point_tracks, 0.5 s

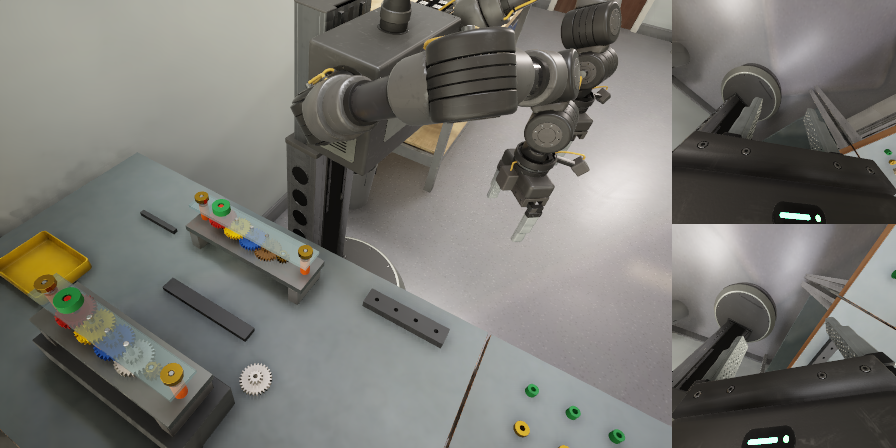R 338 -21 844, -7 68 73, 14 73 -67, 110. L 499 -173 1001, -7 68 73, 15 73 -66, 59. Base. Camera 774, 7 -68 -73
0: (528.8, 165.5, 0.757)
1: (491.7, 190.2, 0.888)
2: (518.4, 236.8, 0.801)
10: (570.1, 105.4, 0.913)
11: (554.1, 160.7, 0.975)
12: (538.1, 140.0, 1.027)
base: (0.000, 0.000, 0.000)

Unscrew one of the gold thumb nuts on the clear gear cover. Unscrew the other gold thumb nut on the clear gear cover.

0: (527.2, 164.4, 0.756)
1: (490.5, 189.2, 0.887)
2: (517.1, 235.8, 0.800)
10: (569.1, 104.9, 0.913)
11: (553.3, 160.2, 0.974)
12: (537.2, 139.5, 1.027)
base: (0.000, 0.000, -0.145)
